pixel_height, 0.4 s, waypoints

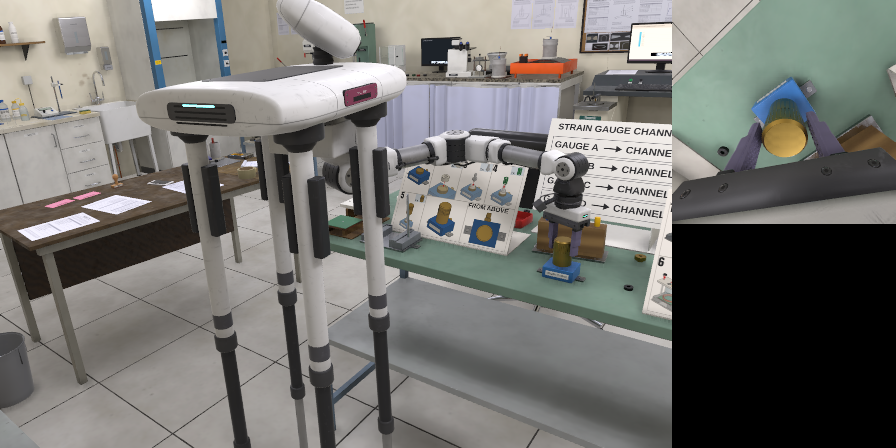R 569 612 1339, 0 100 1, -48 -1 88, 57. Base. Camera 696, -2 35 94, 100 7 0

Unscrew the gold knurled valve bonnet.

R562247084500501500482
